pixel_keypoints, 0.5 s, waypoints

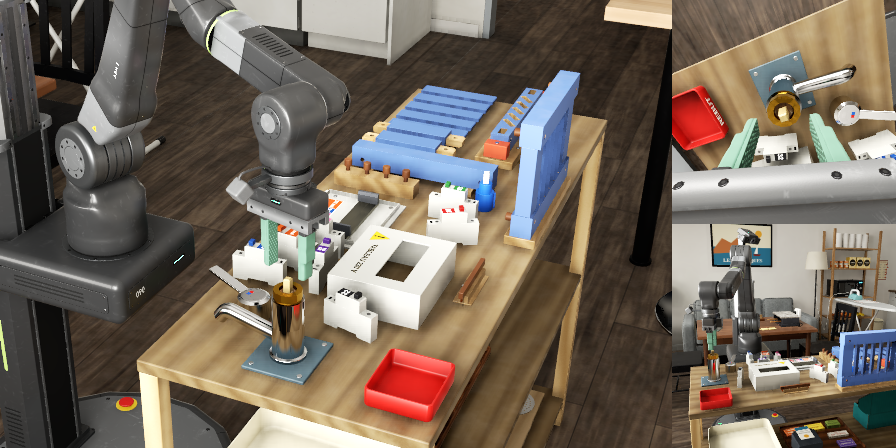R -68 55 1517, -2 88 47, -78 -31 55, 53. Base. Camera 1773, 2 -88 -47

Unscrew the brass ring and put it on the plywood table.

R452483513471607512433581512 B500500500
